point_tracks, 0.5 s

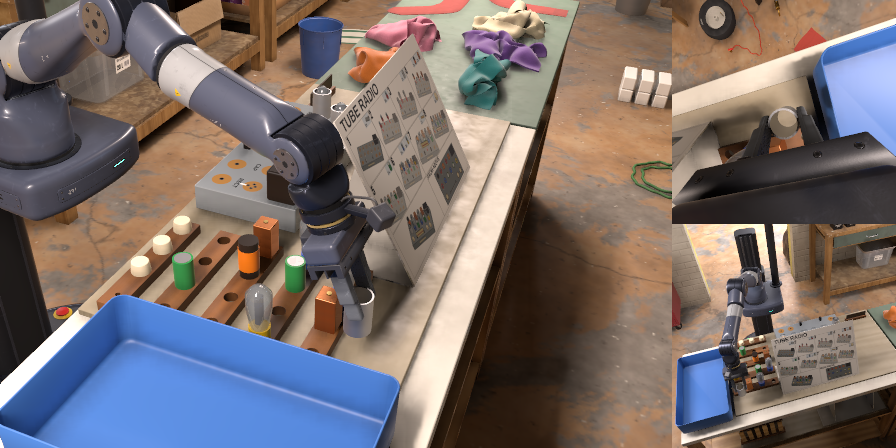R 32 101 950, 30 85 43, -36 52 -77, 38. Base. Camera 750, 4 -82 -57
0: (331.9, 222.3, 0.898)
1: (366.3, 286.5, 0.973)
2: (351.8, 312.8, 0.928)
base: (0.000, 0.000, 0.000)

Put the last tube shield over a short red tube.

0: (294.3, 142.8, 0.918)
1: (325.8, 218.6, 0.978)
2: (320.2, 226.5, 0.962)
